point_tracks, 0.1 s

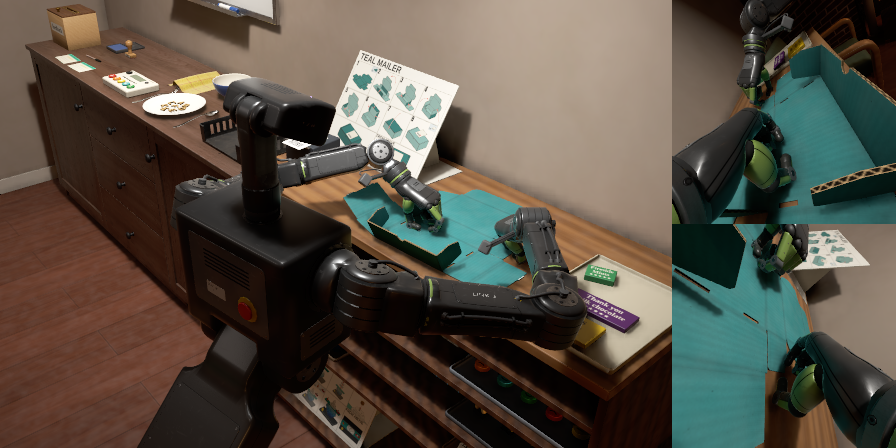R 410 70 1628, 30 66 69, -31 -61 73, 9, tips 17 30 106, 18 65 108, 6 43 74, -10 40 66, -21 39 59. L 219 21 1712, 20 90 39, -78 -9 62, 10, tips 17 -29 106, 18 -65 107, 6 -43 75, -10 -40 66, -21 -39 59. Base. Camera 878, -1 -87 -50
0: (504.7, 218.8, 1.546)
1: (515.0, 257.2, 1.618)
2: (508.8, 249.1, 1.639)
3: (0.017, 0.030, 0.106)
4: (0.018, 0.065, 0.108)
5: (0.006, 0.043, 0.074)
6: (-0.010, 0.040, 0.066)
7: (-0.021, 0.039, 0.059)
10: (417.2, 186.1, 1.665)
11: (419.5, 230.8, 1.721)
12: (430.0, 232.1, 1.702)
13: (0.017, -0.029, 0.106)
14: (0.018, -0.065, 0.107)
15: (0.006, -0.043, 0.075)
16: (-0.010, -0.040, 0.066)
17: (-0.021, -0.039, 0.059)
base: (0.000, 0.000, 0.000)

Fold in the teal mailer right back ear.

0: (501.0, 217.6, 1.554)
1: (511.4, 256.3, 1.625)
2: (504.9, 247.7, 1.648)
3: (0.019, 0.028, 0.108)
10: (415.7, 194.3, 1.679)
11: (417.3, 238.8, 1.734)
12: (430.0, 240.2, 1.711)
13: (0.019, -0.022, 0.110)
14: (0.017, -0.065, 0.107)
15: (0.006, -0.043, 0.074)
16: (-0.011, -0.040, 0.066)
